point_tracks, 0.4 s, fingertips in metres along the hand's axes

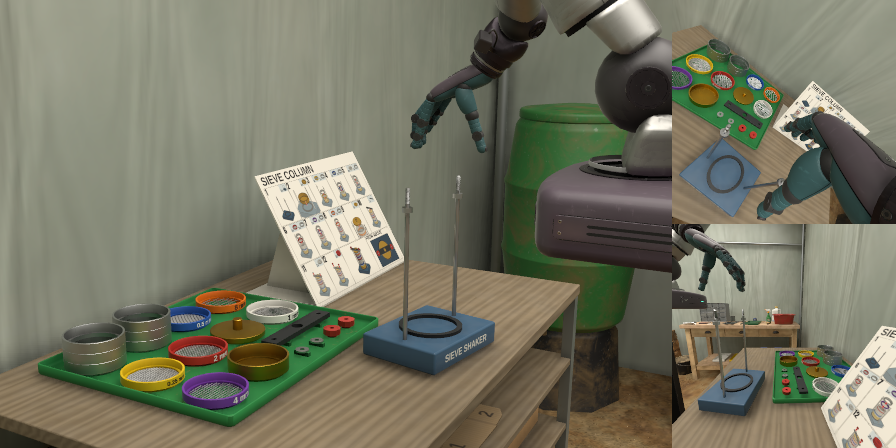R 189 -135 1379, 0 97 23, -87 -11 49, 96, tips 15 -12 123, 21 106 124, 4 106 125, -13 107 122, -28 104 102. Base. Camera 551, 0 -97 -23
0: (449.4, 70.2, 1.352)
1: (480.2, 144.8, 1.351)
2: (415.8, 140.5, 1.407)
3 thumb: (0.015, -0.012, 0.123)
4 index: (0.021, 0.106, 0.124)
5 middle: (0.004, 0.106, 0.125)
6 ring: (-0.013, 0.107, 0.122)
7 little: (-0.028, 0.104, 0.102)
base: (0.000, 0.000, 0.000)

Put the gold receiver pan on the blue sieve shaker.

0: (448.5, 99.7, 1.363)
1: (479.0, 173.7, 1.362)
2: (415.2, 168.3, 1.419)
